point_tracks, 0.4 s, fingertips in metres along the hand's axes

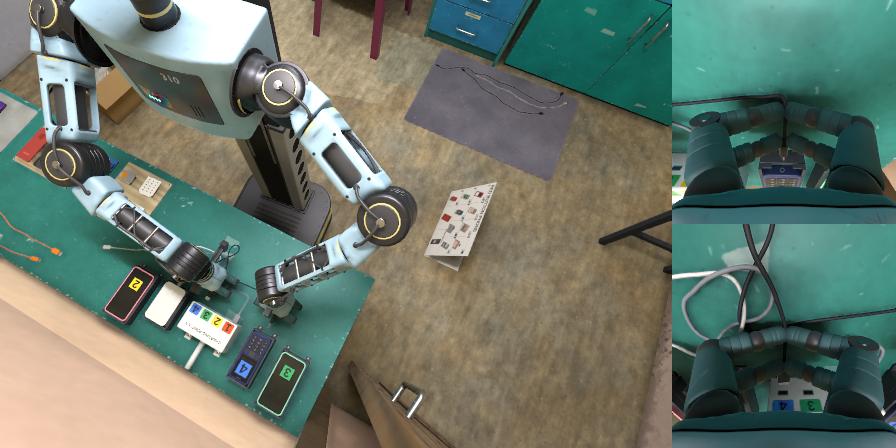R -322 161 965, 0 36 93, 89 43 -17, 0, tips 19 -5 109, 19 7 109, -19 7 108, -19 -7 108. L -152 229 943, -6 44 89, 90 42 -14, 0, tips 19 7 109, 19 -7 109, -19 -9 109, -19 10 109. Base. Camera 1774, -1 -32 -95
0: (203.7, 271.2, 0.853)
1: (216.2, 279.4, 0.966)
2: (222.2, 282.6, 0.963)
3 thumb: (0.019, -0.005, 0.109)
4 index: (0.019, 0.007, 0.109)
5 middle: (-0.019, 0.007, 0.108)
6 ring: (-0.019, -0.007, 0.108)
10: (274.9, 296.0, 0.836)
11: (282.2, 308.9, 0.942)
12: (275.8, 305.6, 0.945)
13 thumb: (0.019, 0.007, 0.109)
14 index: (0.019, -0.007, 0.109)
15 middle: (-0.019, -0.009, 0.109)
16 ring: (-0.019, 0.010, 0.109)
base: (0.000, 0.000, 0.000)

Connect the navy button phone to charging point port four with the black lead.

0: (197.6, 270.8, 0.847)
1: (213.9, 281.6, 0.958)
2: (219.7, 284.7, 0.953)
3 thumb: (0.019, -0.002, 0.107)
4 index: (0.019, 0.003, 0.106)
5 middle: (-0.019, 0.004, 0.106)
6 ring: (-0.019, -0.005, 0.106)
10: (267.3, 304.1, 0.816)
11: (278.4, 311.6, 0.927)
12: (271.8, 308.5, 0.930)
13 thumb: (0.019, 0.004, 0.108)
14 index: (0.019, -0.003, 0.106)
15 middle: (-0.019, -0.005, 0.106)
16 ring: (-0.019, 0.006, 0.107)
